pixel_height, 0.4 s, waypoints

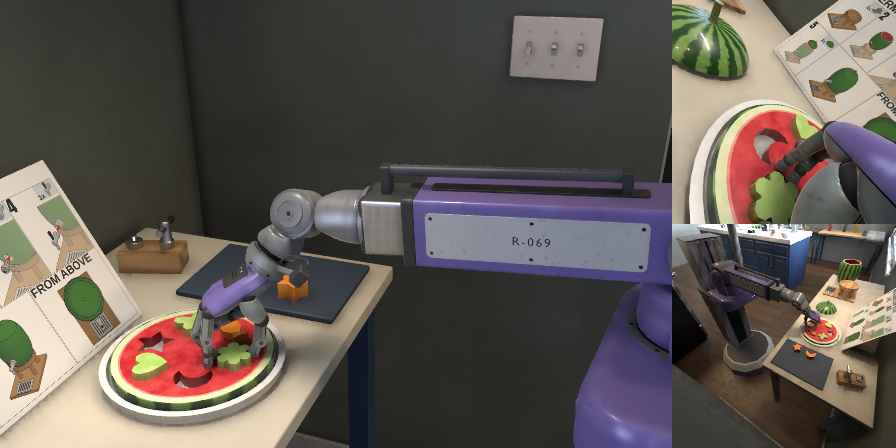R -166 597 857, 0 100 -3, -98 -1 -20, 47, tips 15 17 122, 23 83 123, 7 75 123, -8 28 67, -16 31 59. Base. Camera 638, -1 42 91, 100 2 0

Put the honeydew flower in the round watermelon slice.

R231351040500500500503t500498500i500502500m500502500r500501500l501500500 B500500500
